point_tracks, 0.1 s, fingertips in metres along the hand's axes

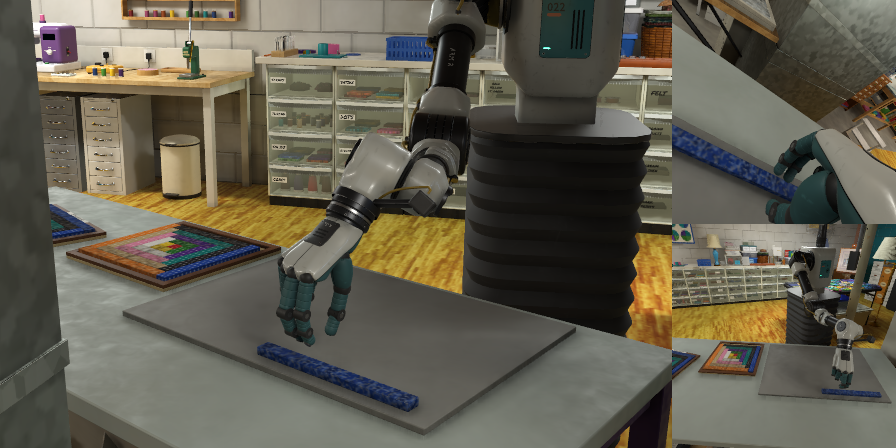R -23 132 1072, -4 96 26, -75 15 -65, 27, tips 15 26 125, 24 67 125, 6 67 126, -10 40 66, -22 39 60. Base. Camera 1316, 0 -96 -27
0: (320.1, 236.4, 1.040)
1: (330.9, 324.0, 1.087)
2: (302.5, 332.4, 1.057)
3 thumb: (0.015, 0.026, 0.125)
4 index: (0.024, 0.067, 0.125)
5 middle: (0.006, 0.067, 0.126)
6 ring: (-0.010, 0.040, 0.066)
7 little: (-0.022, 0.039, 0.060)
base: (0.000, 0.000, 0.000)

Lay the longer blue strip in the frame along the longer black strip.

0: (329.7, 249.3, 1.014)
1: (340.8, 338.1, 1.061)
2: (315.0, 348.8, 1.028)
4 index: (0.025, 0.068, 0.126)
7 little: (-0.021, 0.039, 0.060)
